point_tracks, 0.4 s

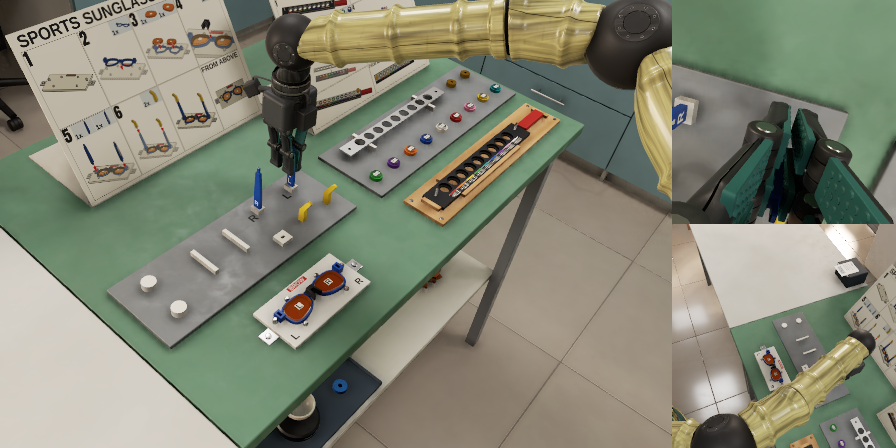R -89 -116 1171, -10 71 69, 65 -48 59, 5. Camera 802, 10 -71 -70
0: (288.6, 101.9, 1.088)
1: (280.1, 161.3, 1.164)
2: (289.8, 155.5, 1.178)

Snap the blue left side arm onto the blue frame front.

0: (288.2, 85.7, 1.030)
1: (280.2, 148.7, 1.108)
2: (288.4, 143.9, 1.119)
